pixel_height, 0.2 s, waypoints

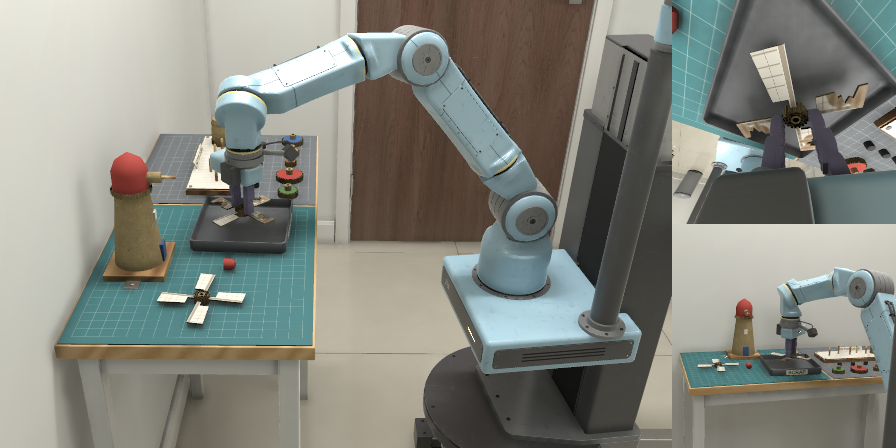R -149 639 1197, 0 100 0, -71 0 71, 25. Base. Camera 693, 1 49 87, 100 -2 0

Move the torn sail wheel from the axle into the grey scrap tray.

R246211040500500500494
